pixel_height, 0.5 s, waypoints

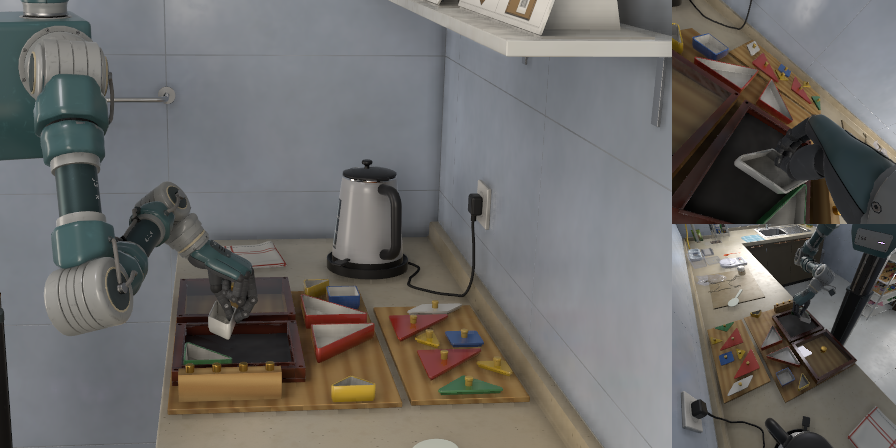R -166 653 1735, 5 100 0, 100 -5 2, 0, tips 16 43 124, 23 54 125, 7 54 125, -10 43 56, -22 42 51. Base. Camera 744, 0 27 96, 100 -2 0

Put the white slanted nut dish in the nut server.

R209314081500483500500t506541474i496478488m497479487r500500500l500500500 B500500500
